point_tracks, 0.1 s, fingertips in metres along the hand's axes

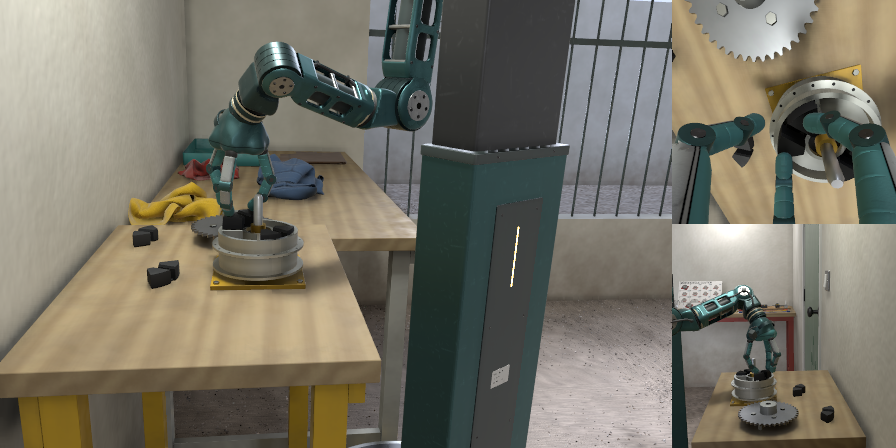R -173 -37 979, -13 94 33, 78 30 -55, 44, tips 0 -30 152, 26 15 152, -26 15 152. Base. Camera 346, 3 -96 -27
0: (239.2, 131.9, 0.940)
1: (221.3, 196.1, 0.997)
2: (247.0, 206.6, 0.962)
3 thumb: (0.000, -0.030, 0.152)
4 index: (0.026, 0.015, 0.152)
5 middle: (-0.026, 0.015, 0.152)
base: (0.000, 0.000, 0.000)

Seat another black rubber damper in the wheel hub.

0: (238.9, 140.2, 0.945)
1: (221.1, 203.4, 1.002)
2: (246.6, 214.3, 0.967)
